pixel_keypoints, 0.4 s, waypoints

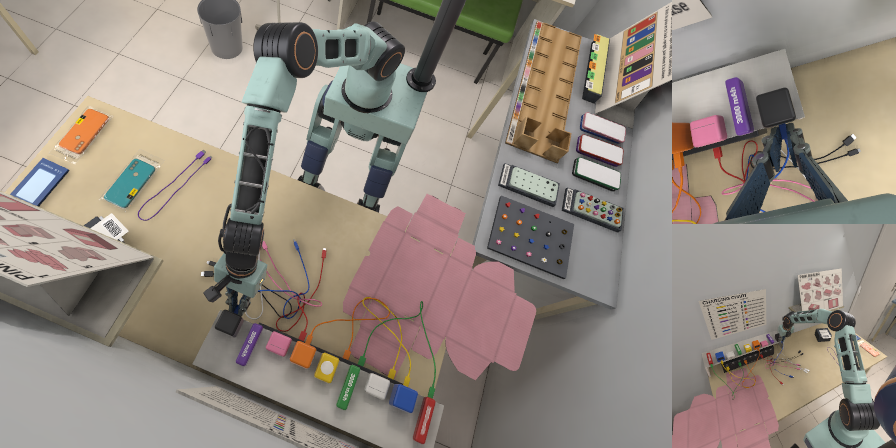R -239 200 934, -23 63 74, -92 -39 5, 11. Base. Camera 1105, 10 -37 -92

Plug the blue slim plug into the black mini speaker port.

R404582500409626498394616499 B500500500
